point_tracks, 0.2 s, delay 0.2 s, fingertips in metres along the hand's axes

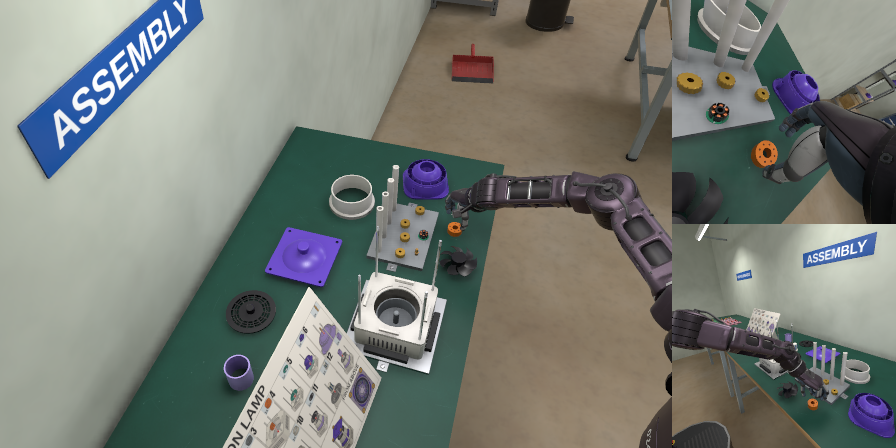R 312 -15 1440, 3 67 74, -32 -70 64, 51, tips 12 7 105, 20 71 105, 6 71 105, -8 34 55, -18 33 50. Base. Camera 1124, -3 -67 -74
0: (462.2, 183.6, 1.351)
1: (462.3, 226.8, 1.417)
2: (449.8, 207.9, 1.462)
3 thumb: (0.012, 0.007, 0.105)
4 index: (0.020, 0.071, 0.105)
5 middle: (0.006, 0.071, 0.105)
6 ring: (-0.008, 0.034, 0.055)
7 little: (-0.018, 0.033, 0.050)
base: (0.000, 0.000, 0.000)

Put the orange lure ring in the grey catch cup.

0: (461.2, 187.3, 1.362)
1: (461.3, 230.0, 1.429)
2: (449.0, 211.2, 1.474)
3 thumb: (0.013, 0.008, 0.104)
7 little: (-0.018, 0.033, 0.049)
